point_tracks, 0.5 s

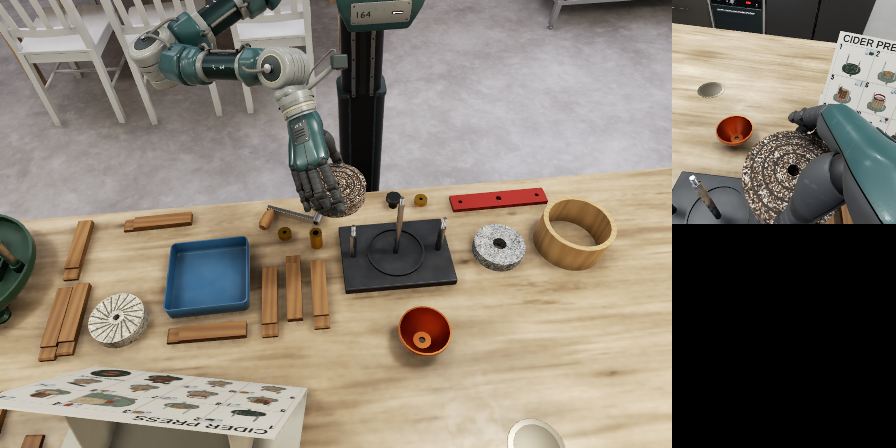R 13 -76 868, 53 60 60, -13 76 -64, 96, tips -1 -8 121, 22 117 119, 3 110 125, -14 108 120, -33 115 95. Base. Camera 903, -3 -61 -79
0: (304.1, 134.0, 0.796)
1: (345.8, 159.2, 0.905)
2: (338.1, 204.4, 0.831)
3: (-0.001, -0.008, 0.121)
4: (0.022, 0.117, 0.119)
5: (0.003, 0.110, 0.125)
6: (-0.014, 0.108, 0.120)
7: (-0.033, 0.115, 0.095)
base: (0.000, 0.000, 0.000)

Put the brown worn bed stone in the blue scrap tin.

0: (305.7, 132.7, 0.794)
1: (346.5, 159.1, 0.903)
2: (339.2, 202.5, 0.832)
3: (0.000, 0.024, 0.125)
4: (0.023, 0.120, 0.117)
5: (0.004, 0.090, 0.126)
6: (-0.013, 0.090, 0.123)
7: (-0.033, 0.115, 0.094)
base: (0.000, -0.032, 0.000)
